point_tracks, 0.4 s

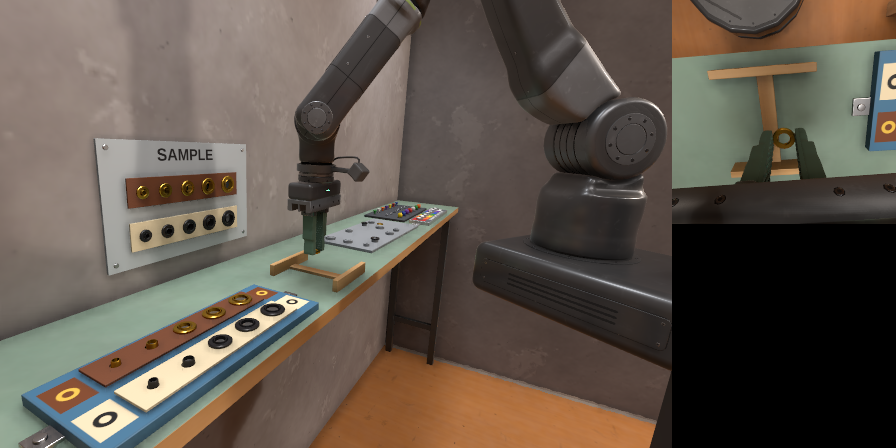R -40 41 652, -4 97 23, -46 18 -87, 22. Base. Camera 244, 5 -98 -22
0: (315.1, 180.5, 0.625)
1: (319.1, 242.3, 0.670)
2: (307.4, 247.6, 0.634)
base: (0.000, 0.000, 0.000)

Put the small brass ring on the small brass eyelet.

0: (269.1, 185.5, 0.522)
1: (272.8, 260.1, 0.557)
2: (264.9, 263.6, 0.539)
